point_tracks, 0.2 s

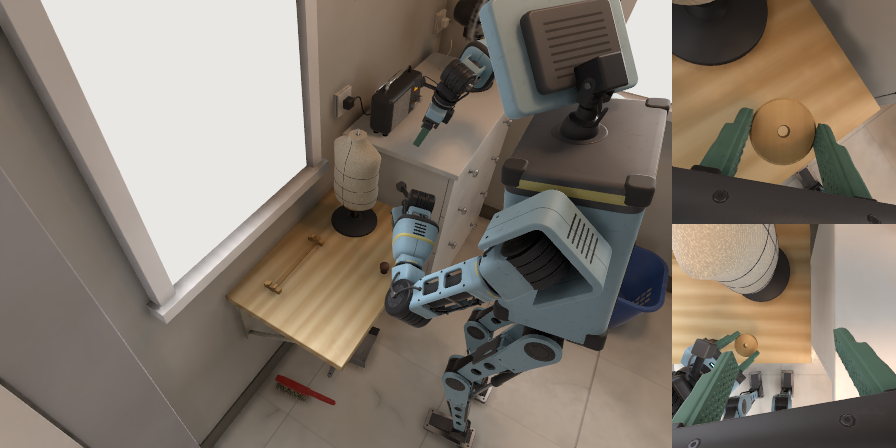R 259 -273 1307, -31 56 77, 38 -67 64, 84. L 221 -7 1423, -7 24 97, 98 -16 12, 54. Base. Camera 1865, 0 -69 -72
0: (440.6, 101.9, 1.215)
1: (416.3, 142.1, 1.274)
2: (424.9, 123.6, 1.340)
10: (411.3, 211.0, 1.307)
11: (413.1, 219.1, 1.428)
12: (391.6, 222.7, 1.419)
base: (0.000, 0.000, 0.000)

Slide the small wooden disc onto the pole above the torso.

0: (440.5, 102.0, 1.215)
1: (416.2, 142.2, 1.274)
2: (424.9, 123.7, 1.340)
10: (408.1, 199.8, 1.268)
11: (408.9, 208.9, 1.387)
12: (391.1, 211.8, 1.382)
